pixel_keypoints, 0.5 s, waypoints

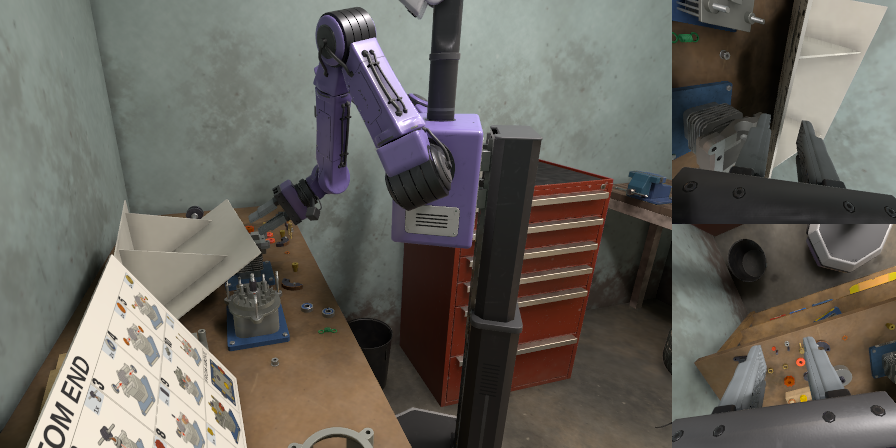R -22 -274 1385, 1 94 34, 12 34 -93, 42. L -189 -1 1020, -85 53 5, -49 -73 -48, 30. Base. Camera 534, -1 -94 -34

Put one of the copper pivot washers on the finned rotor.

R492319500 L445476502 B500500500
